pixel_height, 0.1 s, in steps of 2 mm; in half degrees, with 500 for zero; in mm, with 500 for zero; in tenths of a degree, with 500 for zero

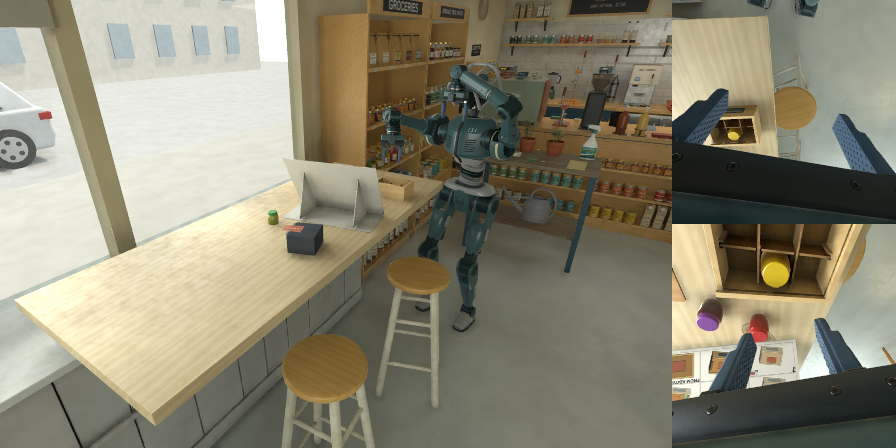R 264 530 1823, -7 94 -35, 97 -1 -22, 62. L 574 346 1934, 0 100 0, 65 0 -76, 110. Base. Camera 1739, -1 43 90, 100 1 0

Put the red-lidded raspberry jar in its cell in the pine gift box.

R390159605 L452116696 B505491509
